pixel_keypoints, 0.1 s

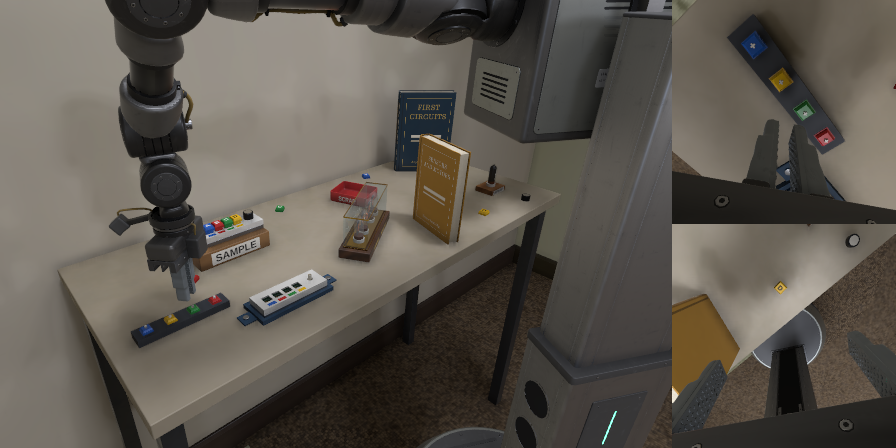R 409 -267 1078, 0 89 46, 97 -10 20, 110. L -260 115 788, 0 89 46, 16 -46 88, 11. Camera 541, 0 -89 -46

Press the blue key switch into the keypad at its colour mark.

R679252500645333500694329500 L319511485333595487331611486
